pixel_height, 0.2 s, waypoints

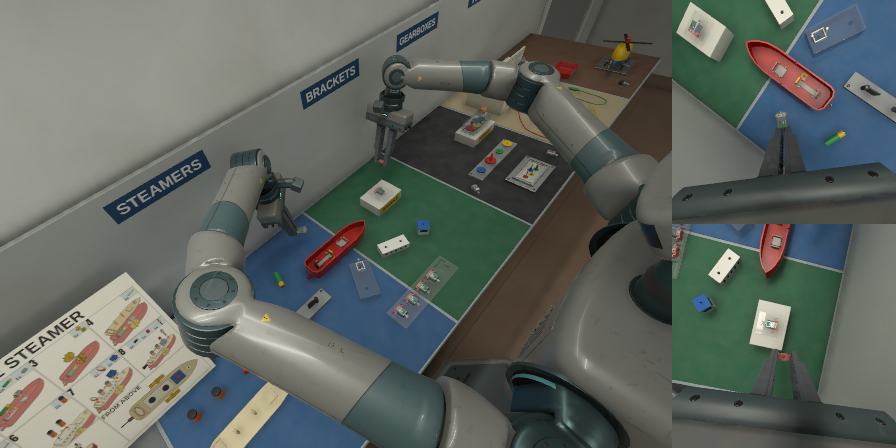R 73 673 823, -15 98 -14, -76 -2 65, 23. L -194 690 578, 13 98 13, 0 14 -99, 5. Base. Camera 786, -8 76 65, 99 11 0

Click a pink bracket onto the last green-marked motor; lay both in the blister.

R382170145477503519477 L321227113512458466496 B500500500
